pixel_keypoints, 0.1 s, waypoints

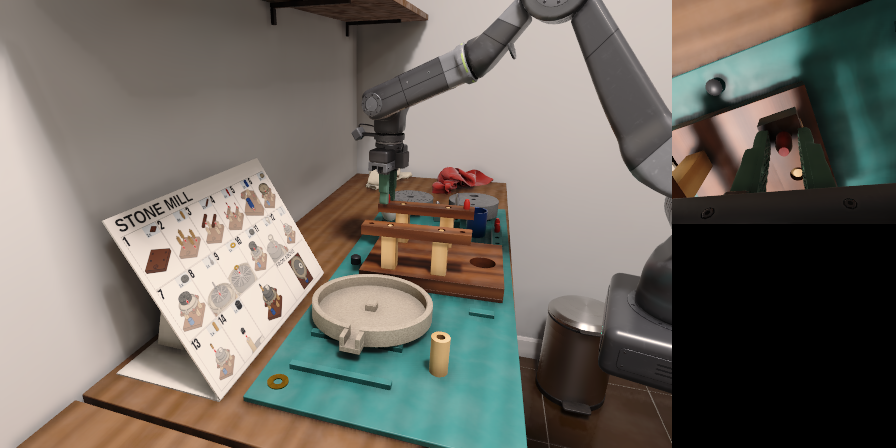R 123 -65 1034, 1 94 35, 55 -30 78, 24. Camera 1258, -2 -94 -35

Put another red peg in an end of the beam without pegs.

R552371493546450493554443493
